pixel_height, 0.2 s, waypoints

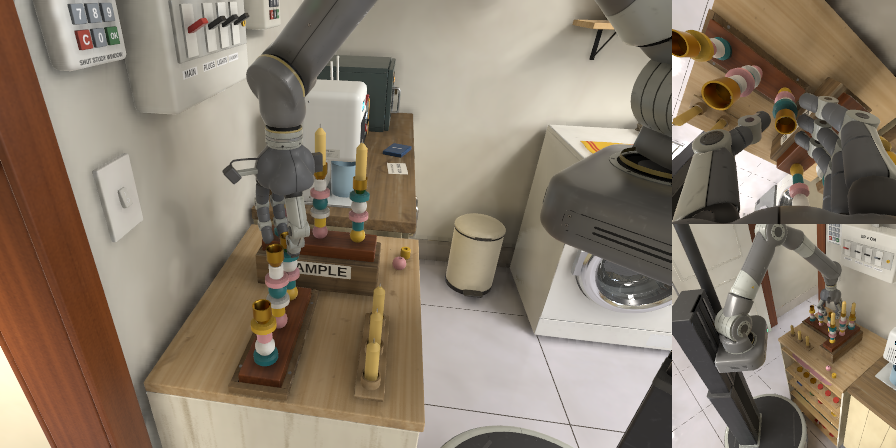R -80 392 658, 0 100 0, -40 0 91, 36, tips 0 -31 176, 30 28 178, 0 29 178, -30 28 178. Base. Camera 564, 1 48 87, 100 -2 0

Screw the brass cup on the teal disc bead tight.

R288235172500446500501t500500500i500499500m500500500r500500500 B500500500
